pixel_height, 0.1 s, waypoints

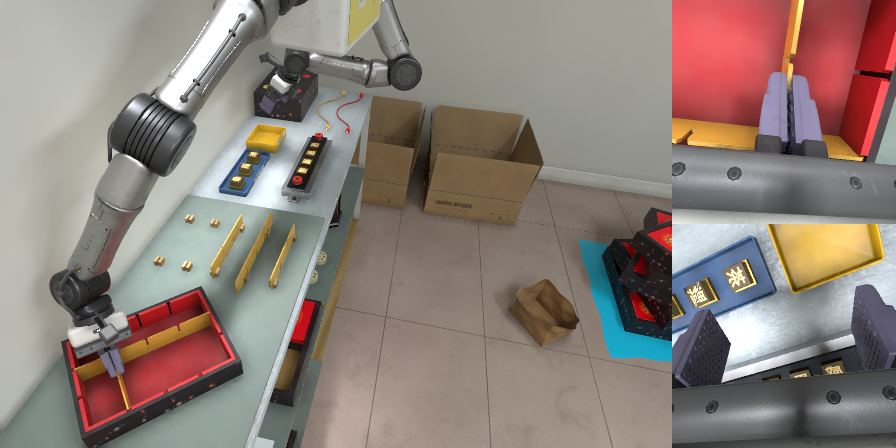R -169 642 1339, -43 89 14, 41 5 91, 94. L -386 774 458, 29 85 -45, -84 1 -54, 2. Camera 835, 3 65 76, 100 -5 0

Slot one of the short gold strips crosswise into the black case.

R274101194500501500500 L115367055500500501498
